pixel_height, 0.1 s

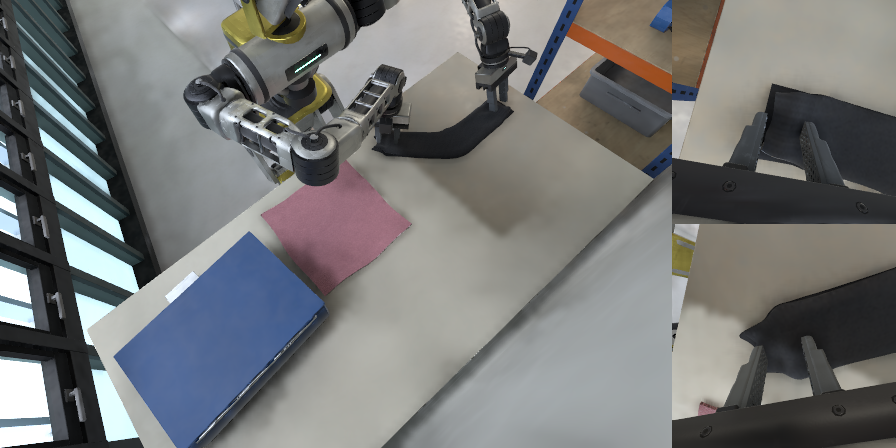R 50 858 655, 1 100 0, 98 -1 -20, 36. L 361 856 752, 26 93 -27, -71 0 -70, 35. Base. Camera 883, -10 90 42, 99 11 0

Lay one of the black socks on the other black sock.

R384134053500513500501 L494095060504509504503
